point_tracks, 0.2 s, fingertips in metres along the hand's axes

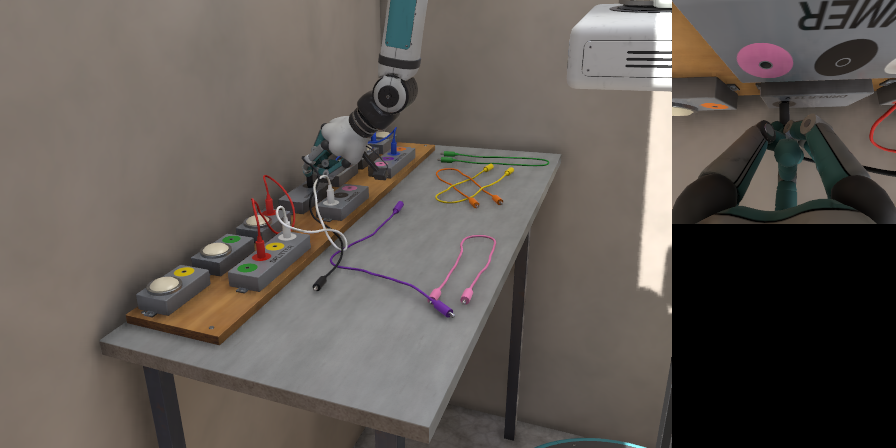R -48 -108 1319, -63 54 56, -78 -42 -46, 21, tips 0 22 113, -6 5 129, 5 9 144, 16 -17 84, -9 -1 144. Base. Camera 473, -5 -92 -38
0: (349.0, 134.9, 1.252)
1: (319.8, 175.2, 1.328)
2: (304.1, 166.1, 1.309)
3 thumb: (0.000, 0.022, 0.113)
4 index: (-0.006, 0.005, 0.129)
5 middle: (0.005, 0.009, 0.144)
6 ring: (0.016, -0.017, 0.084)
7 little: (-0.009, -0.001, 0.144)
base: (0.000, 0.000, 0.000)

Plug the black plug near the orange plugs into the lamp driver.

0: (351.6, 142.2, 1.255)
1: (322.3, 182.0, 1.331)
2: (307.3, 173.5, 1.313)
3 thumb: (0.000, 0.026, 0.109)
4 index: (-0.016, 0.005, 0.118)
5 middle: (-0.004, -0.004, 0.133)
6 ring: (0.012, -0.017, 0.093)
7 little: (0.007, 0.003, 0.133)
